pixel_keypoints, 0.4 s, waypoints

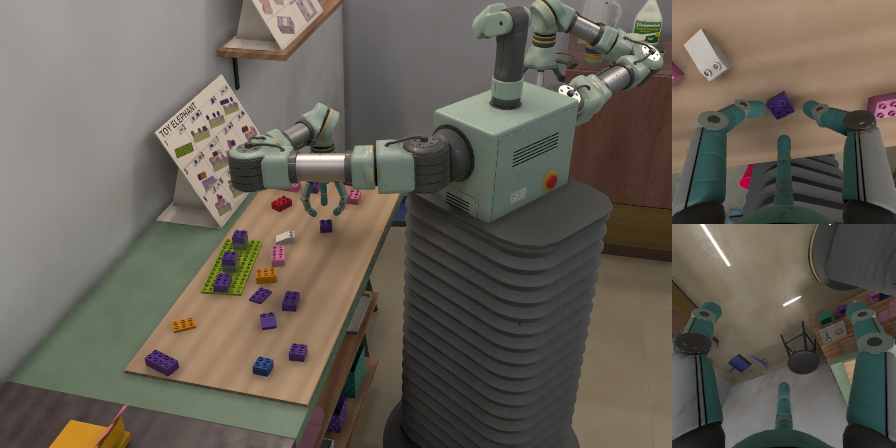R 555 -349 2115, 3 85 52, -96 17 -23, 142, tips 0 -82 147, 71 41 147, -71 41 147. L -29 -42 1963, 3 85 52, -6 -52 85, 49, tips 0 33 146, 28 -17 146, -28 -16 146. Base. Camera 1056, -3 -85 -52

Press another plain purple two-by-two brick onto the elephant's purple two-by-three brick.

R704247500 L486414501487465503488488499t500499499i500500500m500500500 B500500500
